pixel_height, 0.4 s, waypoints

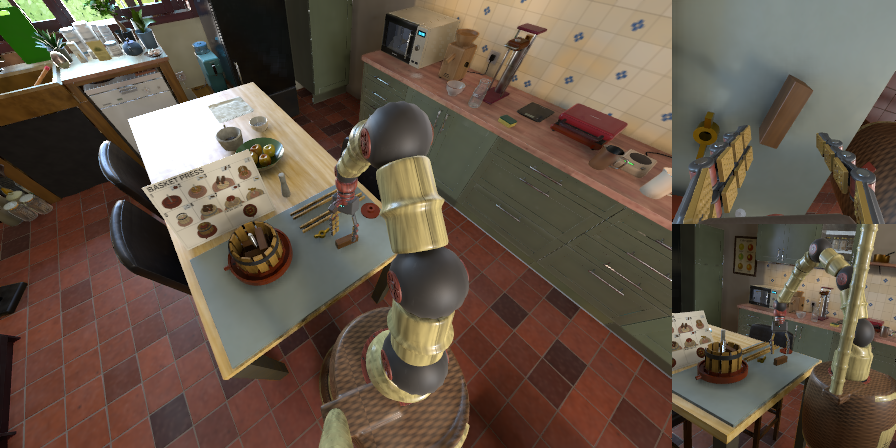R 35 811 508, -1 95 -30, 84 -16 -53, 77. Base. Camera 911, 0 83 56, 100 0 0

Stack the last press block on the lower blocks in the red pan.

R342233100527547492469 B500500500
